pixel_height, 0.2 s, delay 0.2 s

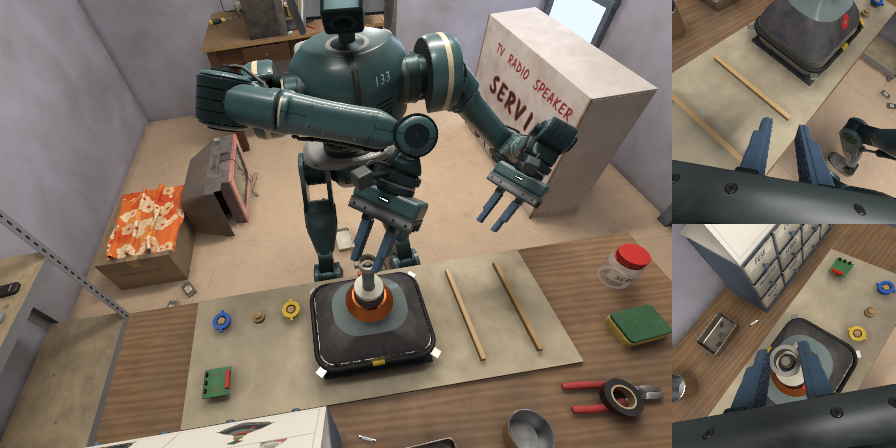R 9 474 322, -38 77 -52, -80 1 60, 30. L 282 596 486, -56 71 -43, -61 0 79, 26. Base. Camera 760, -7 76 65, 100 9 0

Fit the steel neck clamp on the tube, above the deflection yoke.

R367271247501500501495 L489221164 B500500500
